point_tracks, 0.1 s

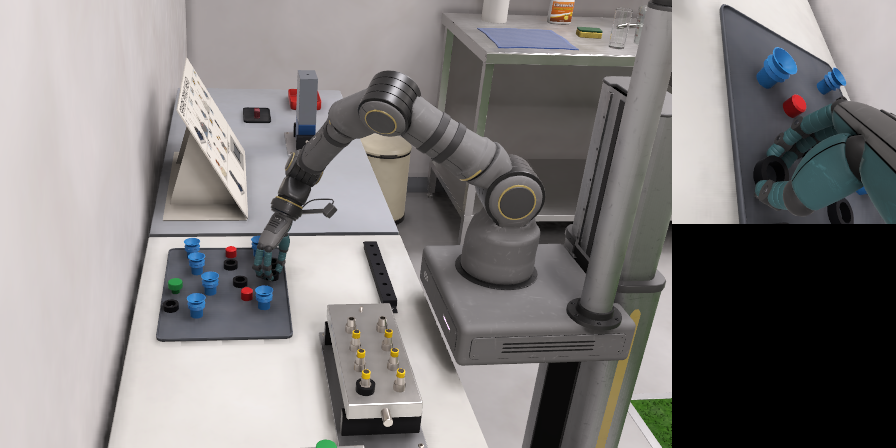R -127 96 1564, -6 89 45, -60 33 -73, 20, tips 13 22 104, 20 54 105, 5 56 105. Base. Camera 812, 5 -89 -45
0: (272.7, 217.2, 1.511)
1: (278.0, 267.3, 1.579)
2: (264.9, 274.7, 1.550)
3: (0.013, 0.022, 0.104)
4: (0.020, 0.054, 0.105)
5: (0.005, 0.056, 0.105)
base: (0.000, 0.000, 0.000)

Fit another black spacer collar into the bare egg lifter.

0: (273.5, 212.6, 1.503)
1: (276.2, 264.6, 1.566)
2: (268.1, 269.3, 1.548)
3: (0.015, 0.041, 0.098)
4: (0.019, 0.043, 0.103)
5: (0.005, 0.047, 0.102)
